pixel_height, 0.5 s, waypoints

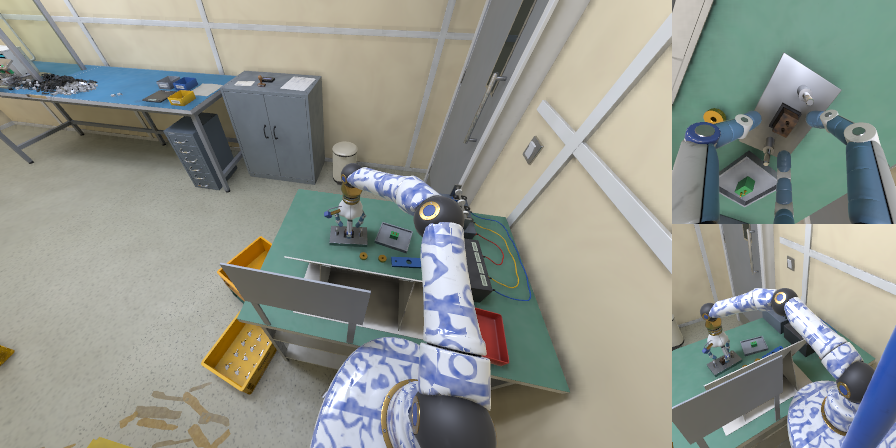R 52 703 598, 0 100 0, 6 0 100, 58, tips 0 -38 147, 32 18 147, -32 18 147. Base. Head 11 49. Camera 767, 0 75 66, 100 0 0

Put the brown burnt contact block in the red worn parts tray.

R348230045500500500484t500506499i494497499m506497499 B500500500
